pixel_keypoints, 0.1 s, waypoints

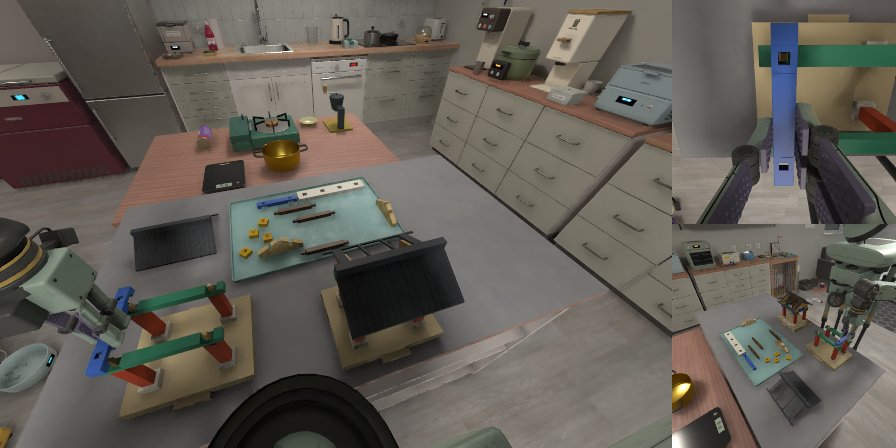R -340 156 352, 0 72 69, 96 -20 20, 17. Base. Camera 1334, 0 -72 -70

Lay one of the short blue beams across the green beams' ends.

R200595511259663511282654506 B500500500
